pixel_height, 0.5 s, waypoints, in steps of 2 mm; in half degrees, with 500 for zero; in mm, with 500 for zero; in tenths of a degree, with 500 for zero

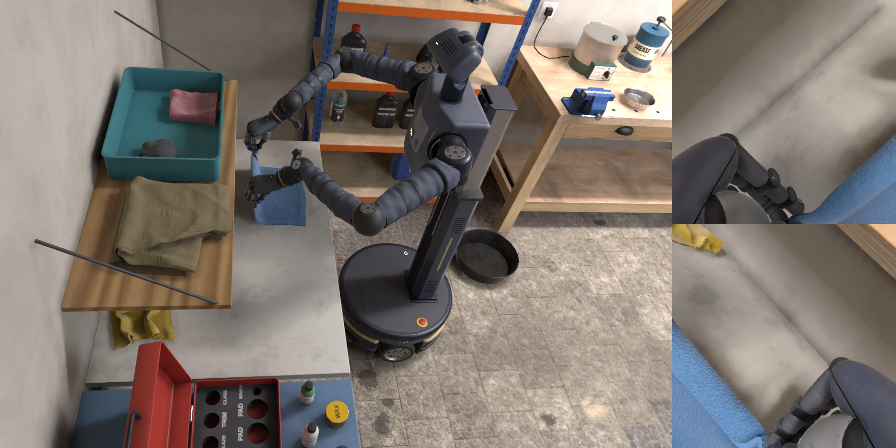R -129 1282 1516, -19 98 -10, -86 -21 -47, 0, tips 13 40 125, 18 48 125, 4 52 125, -13 47 122, -28 49 109. L -99 1284 1268, -21 98 0, 98 21 -1, 0, tips 14 -37 125, 22 -53 126, 4 -52 126, -12 -47 121, -27 -49 110. Base. Camera 2204, 10 73 68, 99 -13 0

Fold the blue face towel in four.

R259152456500500501500t504523491i501488495m500495498r500500500l500500500 L261201455500500500499t503473489i498515494m501508496r500500500l500500500 B500500500
